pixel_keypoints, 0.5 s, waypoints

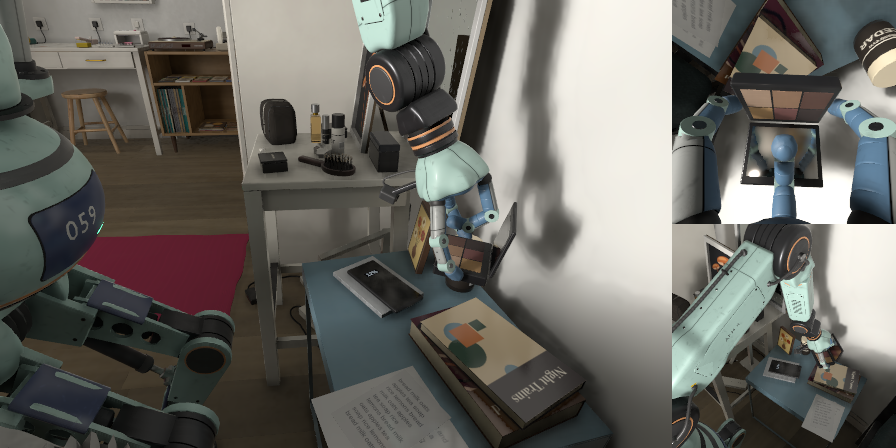R 200 30 512, 46 86 22, 73 -51 45, 78, tips 0 -60 148, 50 34 147, 18 -10 95. Camera 917, 1 -87 -48

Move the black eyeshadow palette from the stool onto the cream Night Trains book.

R649515466661661465700611441t500511501i489487500m500500500
